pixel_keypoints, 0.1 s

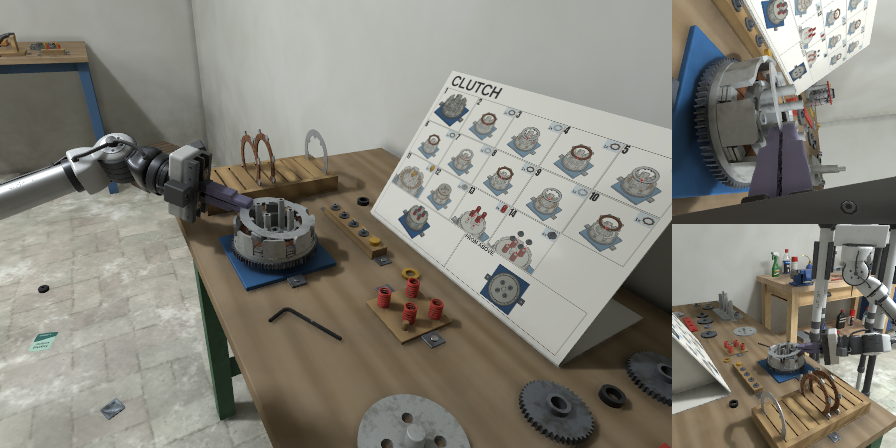R -147 -30 649, 93 35 -10, 24 -81 -54, 1. Base. Camera 392, 5 -86 -51

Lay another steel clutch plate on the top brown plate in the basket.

R341432500407482504408458495
